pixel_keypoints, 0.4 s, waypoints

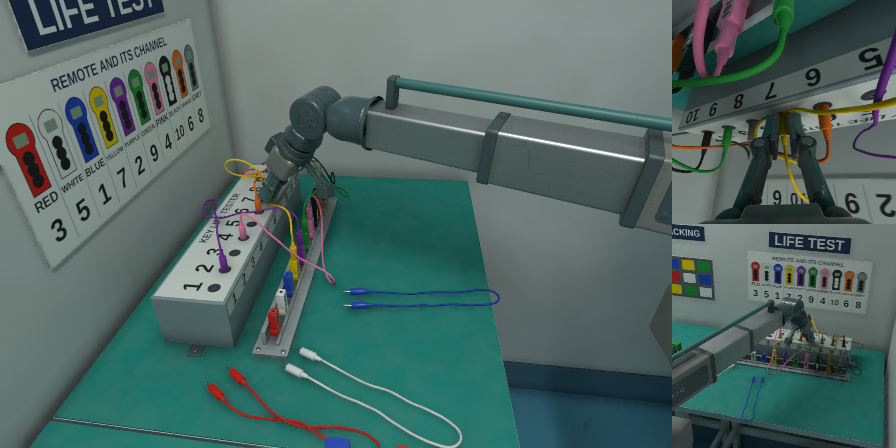R -134 -63 901, -45 53 72, -56 46 -69, 10. Base. Camera 538, -4 -85 -53

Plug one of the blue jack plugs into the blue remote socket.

R455393499440444503426456495 B500500500
